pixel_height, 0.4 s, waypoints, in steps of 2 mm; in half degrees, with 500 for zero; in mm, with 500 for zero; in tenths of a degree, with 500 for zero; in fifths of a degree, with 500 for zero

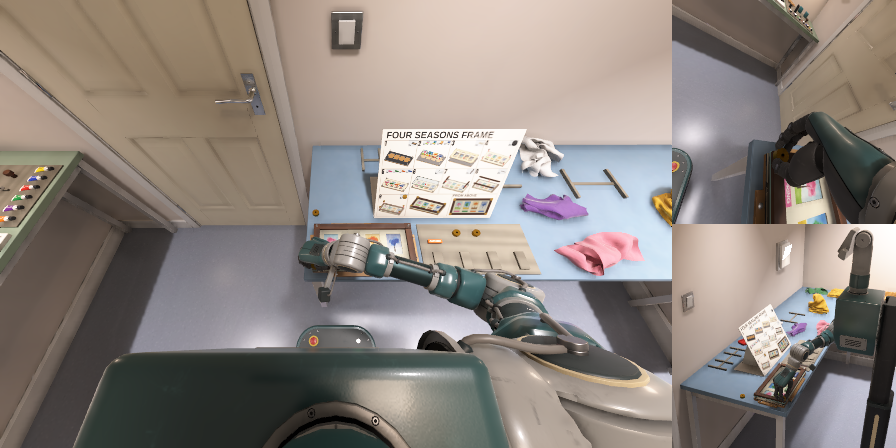R -67 659 207, 0 100 2, -90 0 43, 15, tips 16 33 123, 23 61 125, 6 64 125, -10 40 60, -21 40 55. Base. Head 0 62. Camera 1494, 0 88 47, 100 0 0

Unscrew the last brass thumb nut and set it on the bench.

R315264417499405500486t500508498i499497499m500496499r500501497l500501497 B500500500
